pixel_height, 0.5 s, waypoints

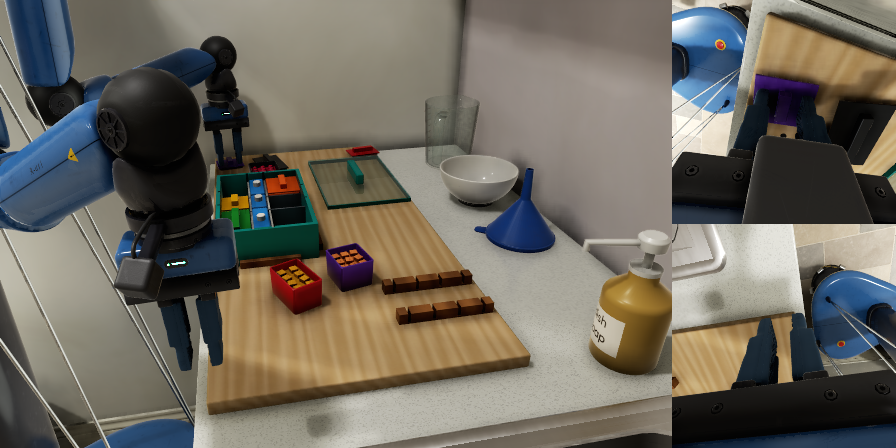R -135 333 400, 5 100 -3, -98 4 -18, 17. L -246 405 1139, 0 100 0, 95 0 31, 29. Base. Camera 445, -1 45 89, 100 2 0

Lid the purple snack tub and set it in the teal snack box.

R200348111 L228158038500500500471 B500500500
